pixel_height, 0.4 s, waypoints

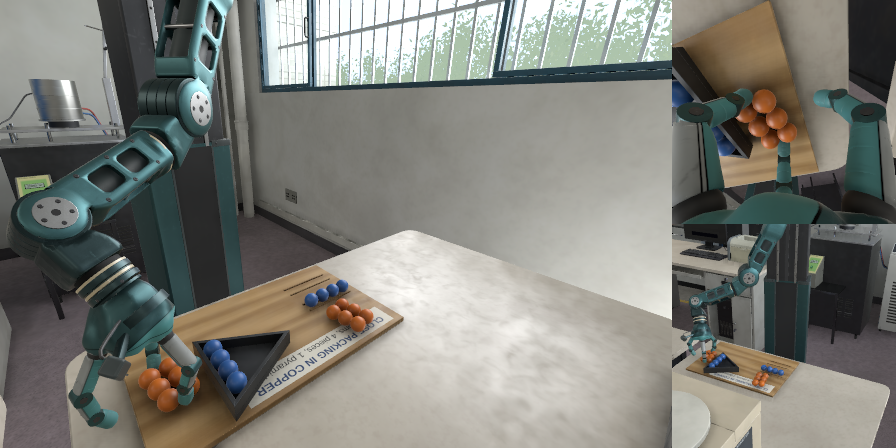R -246 362 322, 0 100 0, -99 0 12, 82, tips 0 -50 153, 41 24 152, -44 26 153. Base. Camera 396, 0 35 94, 100 -1 0

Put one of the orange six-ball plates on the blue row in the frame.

R149388034499499500497t500499500i494496500m500500499 B500500500
